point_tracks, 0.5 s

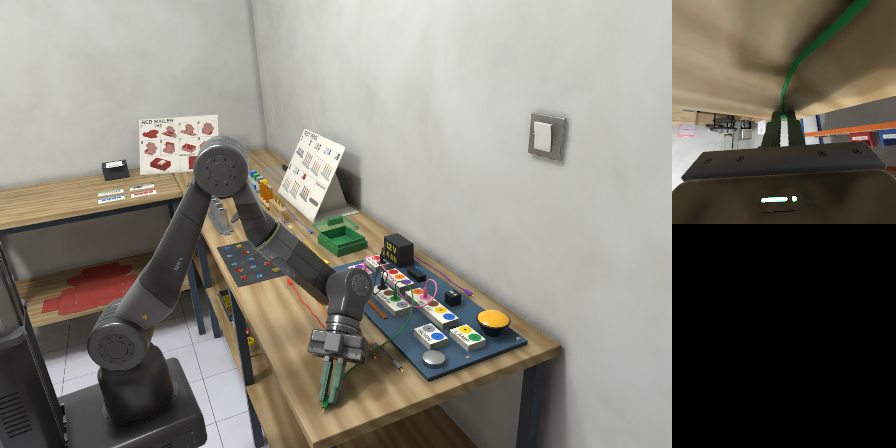R -15 333 947, -20 89 -40, 95 7 -32, 9. Base. Camera 1483, -6 -92 -38
0: (339.7, 334.2, 0.995)
1: (320.2, 393.8, 0.951)
2: (334.4, 396.6, 0.942)
base: (0.000, 0.000, 0.000)

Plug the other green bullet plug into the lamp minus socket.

0: (359.5, 299.1, 0.927)
1: (348.9, 358.9, 0.943)
2: (358.3, 361.5, 0.934)
